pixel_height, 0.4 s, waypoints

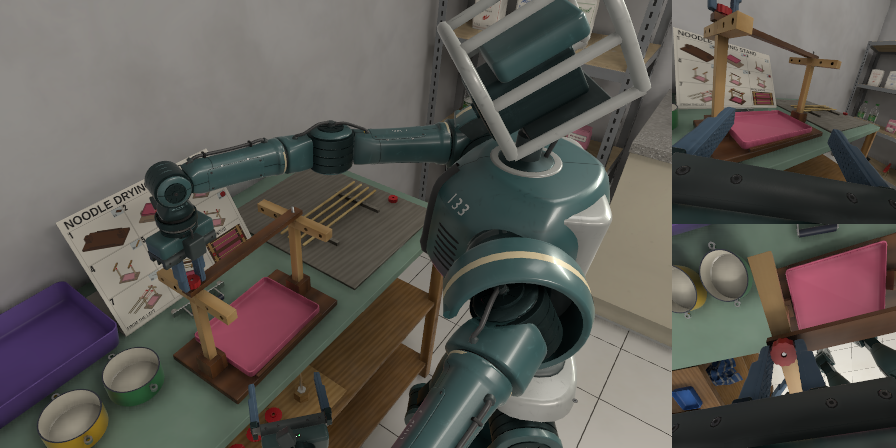R -274 656 702, 0 100 0, 62 0 79, 27. L -101 809 577, -23 -12 97, 97 3 23, 110. Base. Camera 932, -1 60 80, 100 1 0

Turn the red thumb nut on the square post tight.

R191278276500538500473 L284385123500500500500 B500500500
